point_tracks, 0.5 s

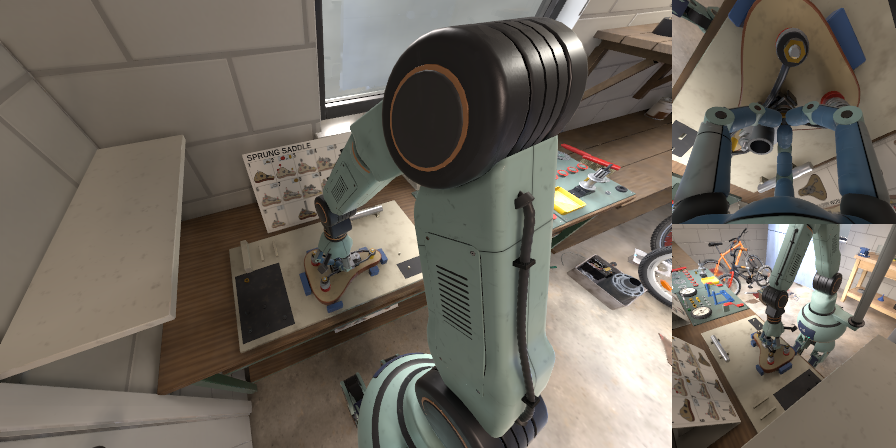R -1 119 696, 0 63 78, -64 -60 48, 8, tips 0 -12 132, 11 5 132, -10 7 132. Base. Head -22 51. Camera 709, 0 -63 -77
0: (334.5, 239.1, 0.603)
1: (337.4, 264.3, 0.689)
2: (331.7, 258.2, 0.703)
3: (0.000, -0.012, 0.132)
4: (0.011, 0.005, 0.132)
5: (-0.010, 0.007, 0.132)
base: (0.000, 0.000, 0.000)
head: (-0.376, 0.886)

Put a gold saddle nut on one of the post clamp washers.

0: (334.7, 239.3, 0.603)
1: (339.1, 263.9, 0.691)
2: (330.3, 258.9, 0.702)
3: (0.000, -0.014, 0.132)
4: (0.013, 0.006, 0.133)
5: (-0.012, 0.007, 0.133)
head: (-0.375, 0.886)
